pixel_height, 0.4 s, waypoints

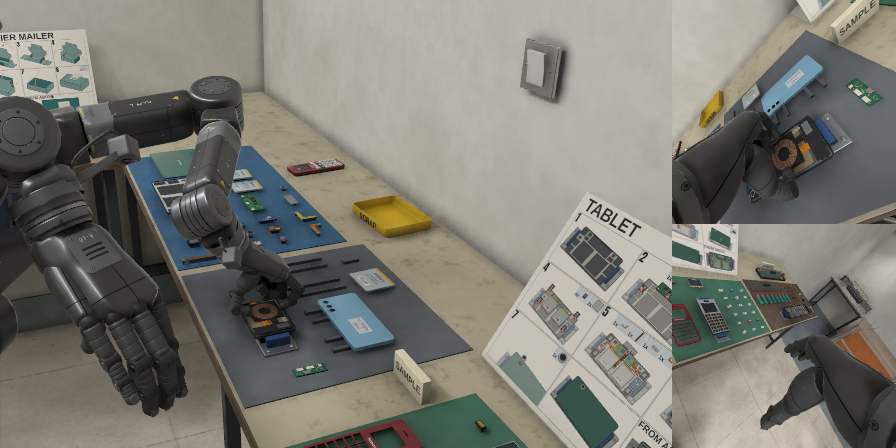R -183 394 536, 0 100 0, 82 1 -58, 96, tips 15 -12 123, 21 106 124, 4 106 125, -13 107 122, -28 104 102. L -105 626 1000, -7 100 4, -91 -5 -40, 29, tips 15 -16 107, 16 -78 107, 6 -44 72, -10 -40 64, -21 -39 58. Base. Camera 647, 1 42 91, 100 -2 0

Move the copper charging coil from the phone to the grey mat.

R129363253 L264313020497500508483t501495499i501505499m500500496r500500497l501500497 B500500500
